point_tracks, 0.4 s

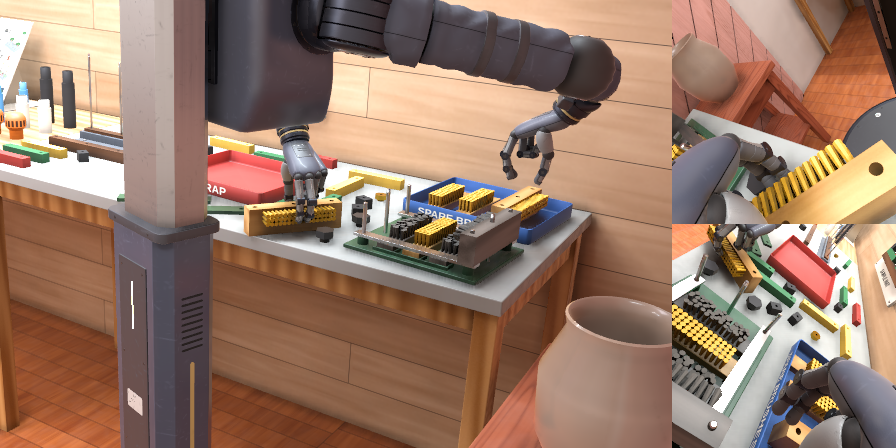R 366 -95 1602, -6 94 32, -82 -23 52, 38, tips 15 21 124, 24 73 125, 6 74 126, -10 40 66, -21 39 60. L -79 -27 1657, -5 95 32, -42 -31 85, 57, tips 15 -11 125, 24 -83 126, 6 -83 126, -10 -43 56, -22 -42 51. Base. Camera 561, 6 -94 -32
0: (533.0, 112.7, 1.563)
1: (538.6, 177.0, 1.587)
2: (510.5, 171.0, 1.617)
3: (0.015, 0.021, 0.124)
4: (0.024, 0.073, 0.125)
5: (0.006, 0.074, 0.126)
6: (-0.010, 0.040, 0.066)
7: (-0.021, 0.039, 0.060)
10: (297.6, 150.9, 1.618)
11: (288.0, 203.7, 1.690)
12: (302.8, 215.2, 1.624)
13: (0.015, -0.011, 0.125)
14: (0.024, -0.083, 0.126)
15: (0.006, -0.083, 0.126)
16: (-0.010, -0.043, 0.056)
17: (-0.022, -0.042, 0.051)
base: (0.000, 0.000, 0.000)

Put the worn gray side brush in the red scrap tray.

0: (533.1, 112.8, 1.563)
1: (538.8, 177.1, 1.586)
2: (510.5, 171.0, 1.617)
3: (0.015, 0.020, 0.124)
4: (0.024, 0.074, 0.125)
10: (298.7, 138.2, 1.610)
11: (287.5, 190.7, 1.688)
12: (305.6, 204.2, 1.608)
13: (0.015, -0.002, 0.125)
14: (0.024, -0.091, 0.126)
15: (0.006, -0.091, 0.126)
16: (-0.010, -0.041, 0.062)
17: (-0.022, -0.041, 0.054)
